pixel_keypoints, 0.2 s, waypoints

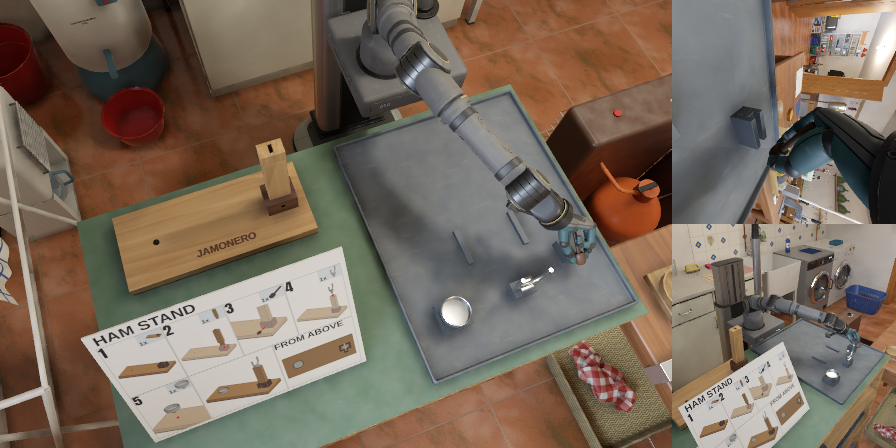R 492 65 1096, 23 89 40, 94 -31 14, 7, tips 13 25 104, 13 53 105, 5 37 54. Base. Camera 1087, 1 -39 -92

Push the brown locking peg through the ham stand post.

R736428478735514479744509478t501510497i501490497m500501499 B500500500
